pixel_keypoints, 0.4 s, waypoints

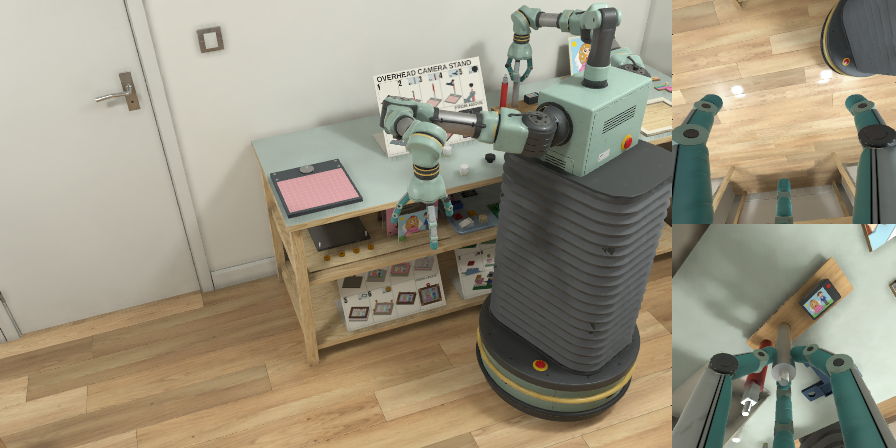R 710 -569 2495, 7 81 59, 60 44 -67, 19, tips 0 -18 146, 15 8 146, -15 9 146. L 226 1 1599, 7 80 59, 79 -41 45, 142, tips 0 82 147, 71 -41 147, -71 -41 147. Base. Camera 1216, -7 -80 -59

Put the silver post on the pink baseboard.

R687223472680268470687269477t500522487i472485479m528484479 L589439500611480500564519500 B500500500
